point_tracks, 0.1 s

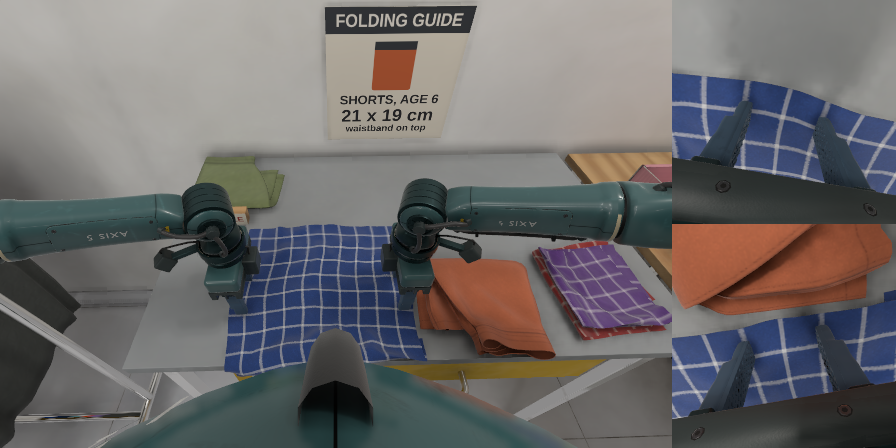R 120 116 590, 1 66 75, 3 75 -66, 56. L -167 122 584, 1 66 75, -5 -75 66, 56. Base. Head 0 48. Camera 1316, 0 -67 -74
0: (411.7, 246.6, 0.501)
1: (397.5, 269.2, 0.616)
2: (404.2, 305.8, 0.565)
10: (224.8, 251.1, 0.494)
11: (245.2, 272.8, 0.609)
12: (239.2, 310.3, 0.558)
base: (0.000, 0.000, 0.000)
head: (-0.001, 0.837)

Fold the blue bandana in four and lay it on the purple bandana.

0: (411.2, 248.2, 0.503)
1: (397.2, 270.3, 0.618)
2: (403.8, 306.9, 0.568)
10: (225.4, 252.7, 0.496)
11: (245.6, 274.0, 0.612)
12: (239.8, 311.4, 0.561)
